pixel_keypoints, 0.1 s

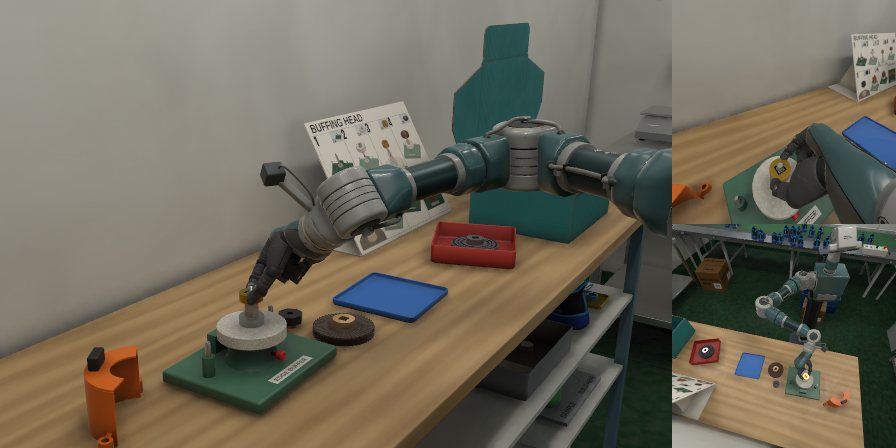R -117 93 1087, -57 81 16, -14 -29 95, 16, tips 15 25 124, 15 69 125, 7 45 62, -10 43 56, -22 42 51. Base. Camera 538, 1 -96 -29

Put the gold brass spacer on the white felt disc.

R464500501418606508417598495t501515496i502484496m500500500r500500500l501499501 B500500500
